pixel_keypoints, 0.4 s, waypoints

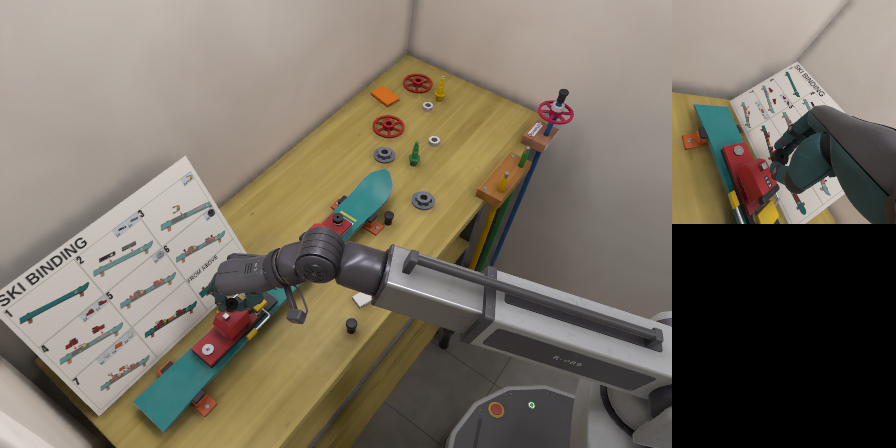R -189 145 961, -28 54 79, -96 -22 -19, 16, tips 15 30 121, 23 61 122, 6 62 123, -8 28 65, -17 31 56. Base. Camera 1019, 0 -61 -79

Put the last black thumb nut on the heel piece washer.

R371597503379644502367647503t501511496i500496499m500493497r500500499l500500501 B500500500
